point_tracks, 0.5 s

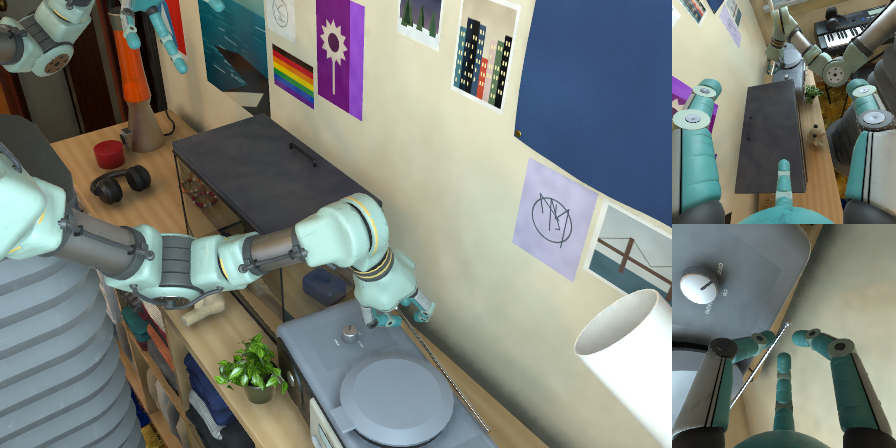R 107 133 996, 37 53 76, 79 -61 4, 23, tips 0 -20 146, 17 10 146, -17 10 147. L -251 -295 1036, 55 81 -18, -63 26 -73, 142, tips 0 82 147, 71 -41 147, -71 -41 147. Camera 877, 0 -80 -60
0: (379.9, 272.8, 0.905)
1: (393.8, 318.7, 0.995)
2: (416.2, 301.2, 0.997)
3: (0.000, -0.020, 0.146)
4: (0.017, 0.010, 0.146)
5: (-0.017, 0.010, 0.147)
10: (139.3, -19.6, 1.058)
11: (133.0, 39.6, 0.977)
12: (215.8, 34.3, 1.096)
13: (0.000, 0.082, 0.147)
14: (0.071, -0.041, 0.147)
15: (-0.071, -0.041, 0.147)

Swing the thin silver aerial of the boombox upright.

0: (389.0, 265.9, 0.903)
1: (408.1, 309.4, 0.992)
2: (421.8, 298.5, 0.993)
3: (0.000, -0.014, 0.145)
4: (0.010, 0.006, 0.144)
5: (-0.010, 0.006, 0.144)
10: (139.3, -19.6, 1.058)
11: (133.1, 39.7, 0.977)
12: (215.8, 34.3, 1.096)
